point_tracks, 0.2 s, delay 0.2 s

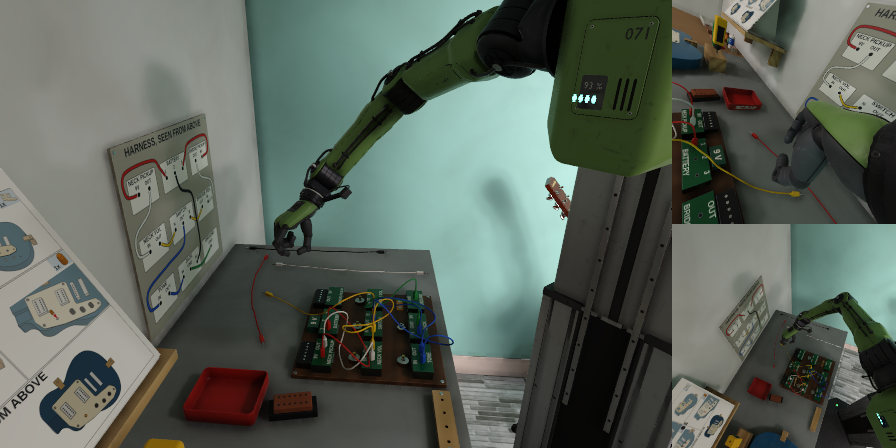R -104 80 1036, -4 99 15, -78 6 -62, 10, tips 17 29 106, 18 65 108, 7 44 74, -10 40 66. Base. Camera 1412, -2 -92 -38
0: (293.2, 206.5, 1.019)
1: (297.1, 255.3, 1.045)
2: (286.6, 256.6, 1.027)
3: (0.017, 0.029, 0.106)
4: (0.018, 0.065, 0.108)
5: (0.007, 0.044, 0.074)
6: (-0.010, 0.040, 0.066)
base: (0.000, 0.000, 0.000)

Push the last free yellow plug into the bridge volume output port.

0: (288.8, 202.8, 1.019)
1: (285.2, 248.7, 1.064)
2: (275.9, 250.3, 1.041)
3: (0.017, 0.029, 0.107)
5: (0.007, 0.044, 0.073)
6: (-0.010, 0.041, 0.066)
